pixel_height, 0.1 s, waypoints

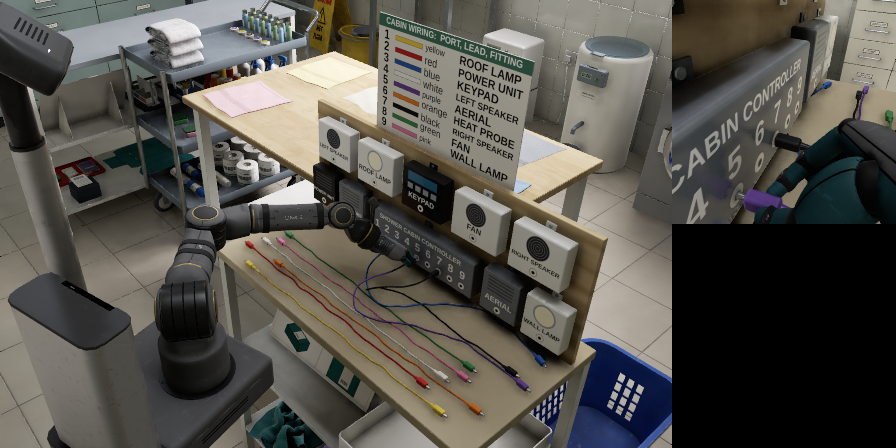R 170 986 1300, 50 77 41, 64 -1 -77, 2, tips 13 29 104, 14 49 105, 5 37 54. Base. Camera 1054, 0 56 83, 100 1 0

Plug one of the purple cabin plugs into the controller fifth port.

R409259068501502500499t504520491i503479489m501500501 B500499500
